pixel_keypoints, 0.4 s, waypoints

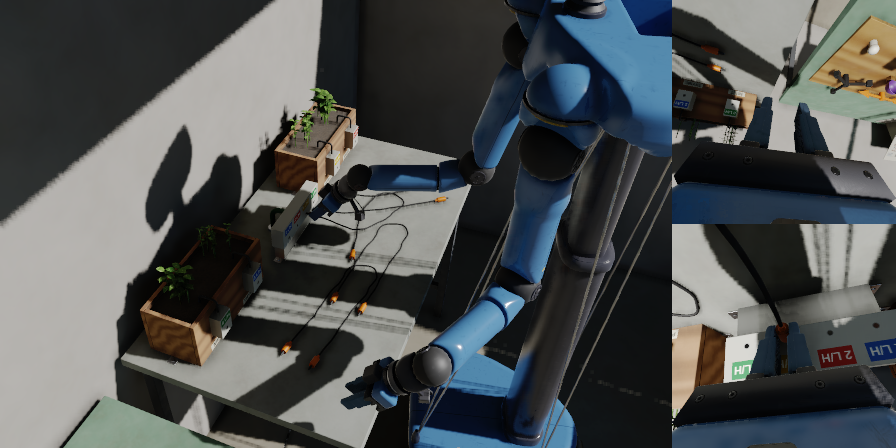R -61 -33 1954, -57 44 69, -38 61 -70, 14. L 32 366 1374, -69 41 60, -26 64 -73, 30. Base. Camera 1350, 1 -75 -66

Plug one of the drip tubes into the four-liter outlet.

R498453501476478498474484503 L555731500 B500500500
